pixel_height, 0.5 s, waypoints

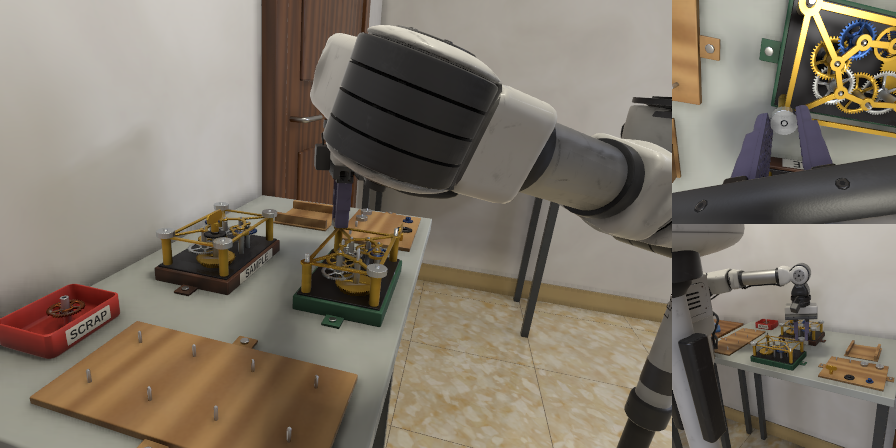R 19 210 643, -1 100 0, 13 0 -99, 24. Base. Camera 294, 2 33 94, 100 -6 0

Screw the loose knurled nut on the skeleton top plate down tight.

R340216084499638499495 B500500500
